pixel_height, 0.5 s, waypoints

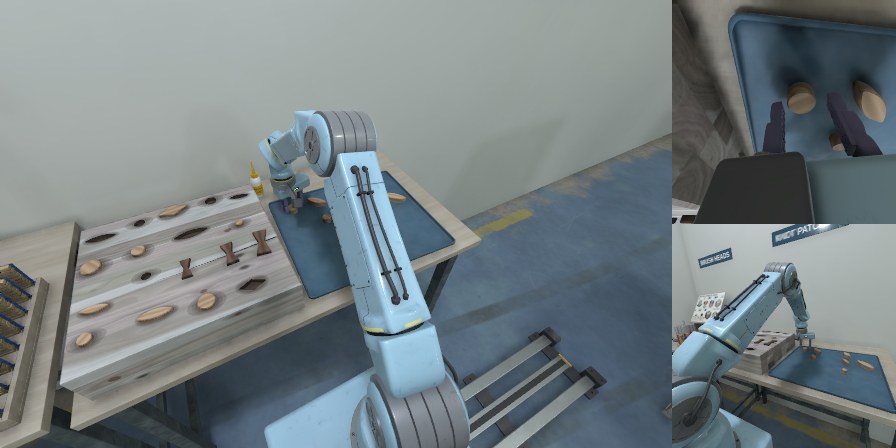R -147 595 668, 0 100 1, 74 0 67, 43. Base. Camera 629, 0 71 71, 100 0 0

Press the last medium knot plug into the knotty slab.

R288207031500500500500 B500500500
